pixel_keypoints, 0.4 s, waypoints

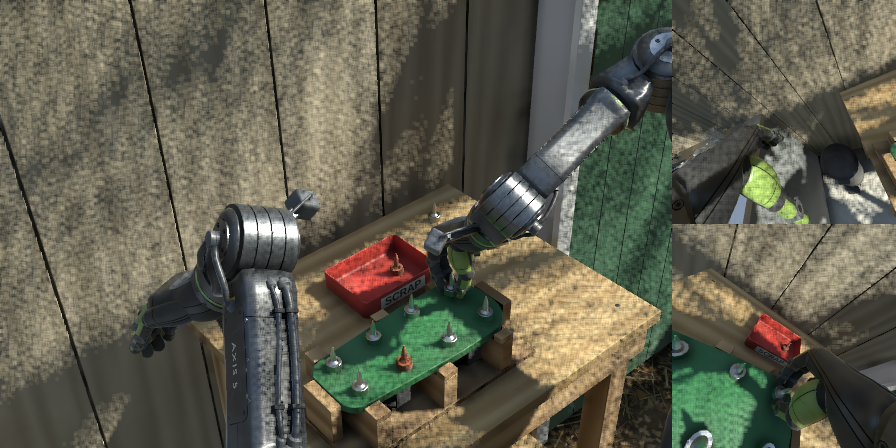R 167 89 1277, 7 81 58, -48 -48 73, 14, tips 15 31 123, 24 60 124, 6 59 124, -10 40 61, -21 40 56. L -140 138 950, 6 81 59, 85 27 -46, 96, tips 15 12 123, 21 -106 124, 4 -106 125, -13 -107 122, -28 -104 102. Base. Camera 918, -6 -81 -59

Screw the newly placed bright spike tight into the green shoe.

R614489501613596504615583498t503522492i498490497m500491496r500501496l500501497 L353560500413718500329664500 B499499500
